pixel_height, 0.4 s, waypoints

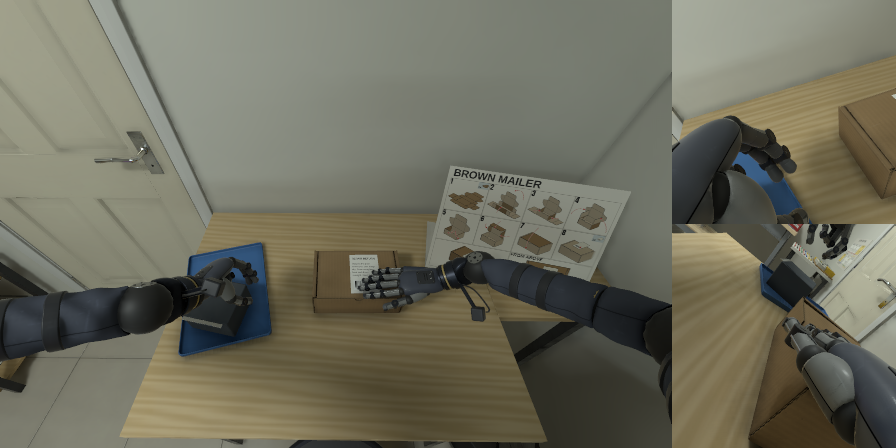R 157 680 339, -32 95 1, -95 -32 3, 31, tips 56 104 75, 25 144 97, 5 155 100, -18 145 97, -40 123 86. L -190 552 308, 42 90 8, 4 7 -100, 32, tips 16 -23 124, 24 -70 125, 6 -70 125, -10 -40 66, -21 -39 59. Base. Head 0 48. Camera 716, 0 74 67, 100 0 0

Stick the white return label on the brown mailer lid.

R395304029500500498499i503501499m500499502r500500501l500500500 L243288162494486505500t500500500i500501501r500500500l500500500 E499501
